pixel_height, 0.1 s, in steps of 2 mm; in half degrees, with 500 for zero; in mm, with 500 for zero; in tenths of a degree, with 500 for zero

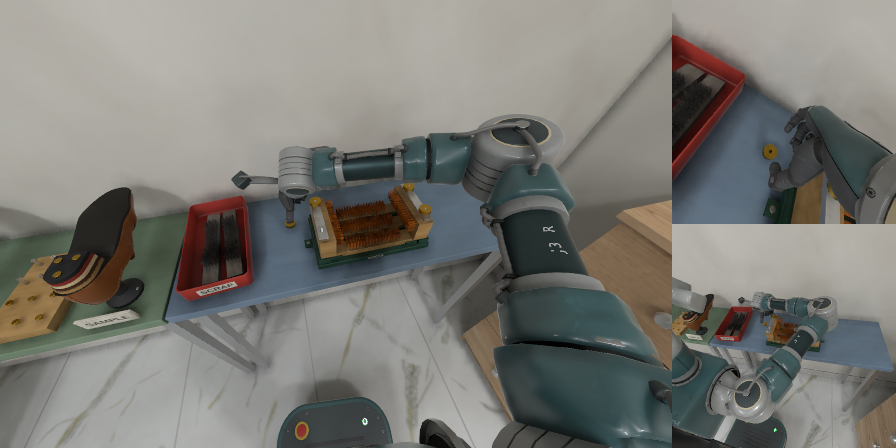R -130 432 430, -12 99 -3, -23 1 97, 35, tips 17 14 116, 17 85 119, 6 44 89, -10 40 66, -22 40 60. Base. Camera 1296, 0 75 66, 100 0 0

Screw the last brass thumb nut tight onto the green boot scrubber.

R287210432500500500558t500475508i507519506m500555537r500500500l500500499 B500500500
